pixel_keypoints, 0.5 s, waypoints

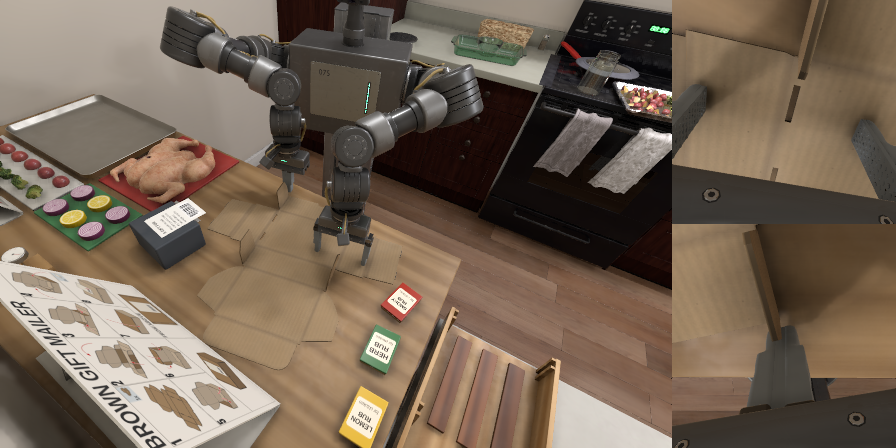R -137 -108 957, -7 70 71, -95 -26 17, 0. L 12 71 813, -8 73 68, -95 -27 18, 109. Base. Camera 642, 6 -70 -71

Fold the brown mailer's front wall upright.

R447382455453440459444436461 L508495514478536514530558513 B500500500
